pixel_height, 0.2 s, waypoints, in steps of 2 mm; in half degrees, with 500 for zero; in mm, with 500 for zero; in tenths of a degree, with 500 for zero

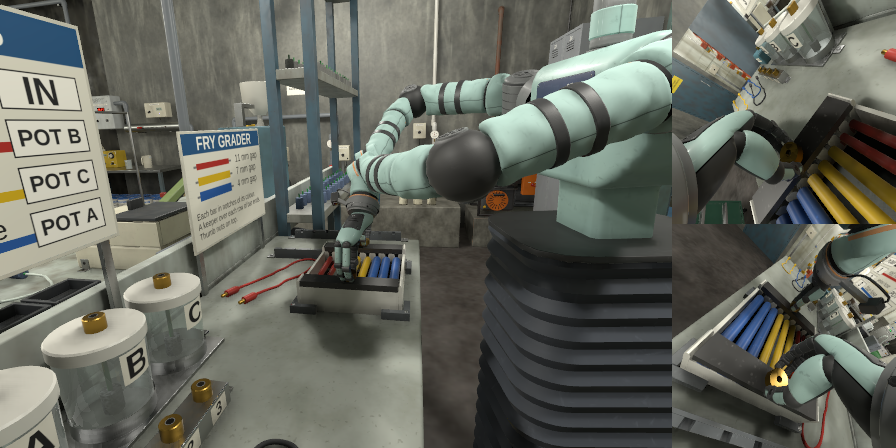R 57 271 850, 1 100 0, -42 1 -91, 24, tips 14 20 104, 19 56 105, 3 56 105. L 14 273 650, 1 100 0, 39 0 92, 22, tips 13 -20 104, 18 -56 105, 3 -54 105. Base. Camera 1229, -1 26 97, 100 4 0

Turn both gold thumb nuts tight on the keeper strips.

R362238479499503500486t499505499i499496500m500498500 L347272478501504501485t501496499i500505499m500503499 B500499500
